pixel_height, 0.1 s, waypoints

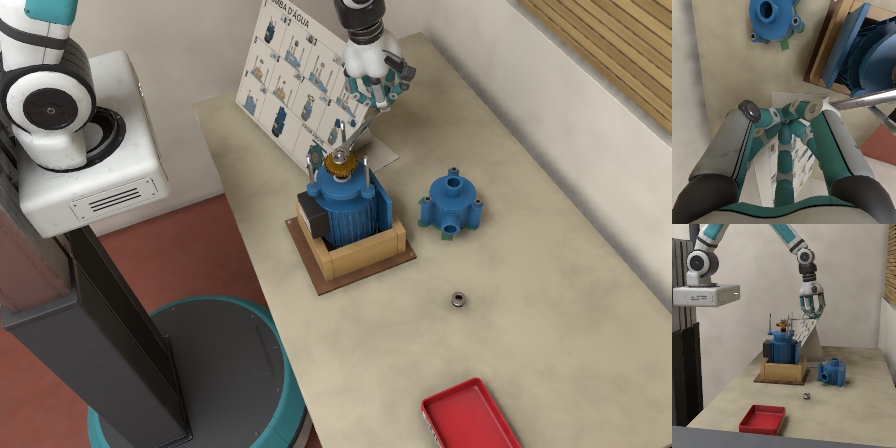R 27 718 857, 16 98 7, -94 13 30, 8, tips 0 -12 144, 13 -9 145, 7 11 144, -5 9 144, -11 -2 144. Base. Camera 973, -6 78 62, 100 8 0

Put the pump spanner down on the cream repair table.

R385098255500503500492t500516489i476513481m486479481r513479481l524506481 B501501500
